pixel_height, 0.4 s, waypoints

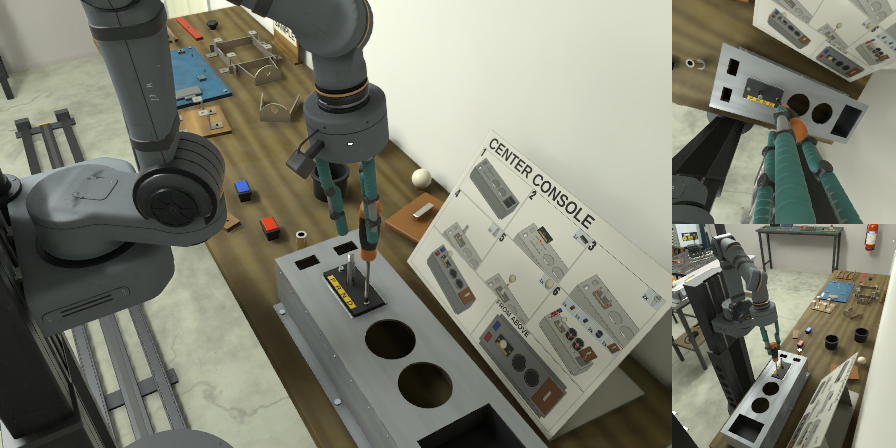R 31 552 643, 12 99 1, 99 -12 5, 38. Base. Camera 831, 0 65 76, 100 1 0

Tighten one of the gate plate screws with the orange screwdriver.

R363219277500592500484 B500500500
